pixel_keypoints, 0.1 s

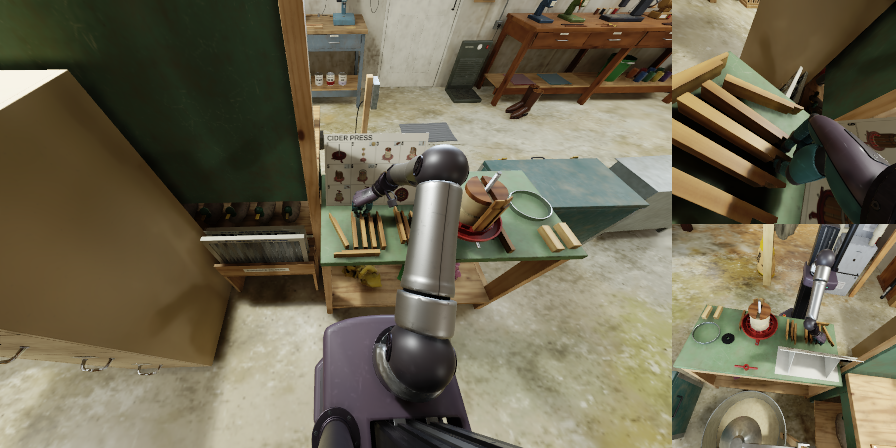R 104 -38 953, -1 59 81, -100 2 -2, 0, tips 15 36 124, 16 55 126, 7 44 69, -10 40 61, -21 39 56. Base. Camera 772, 0 -59 -81

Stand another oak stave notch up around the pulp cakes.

R527450475t501511497i502490497m500500497r500500498l500500499 B500500500
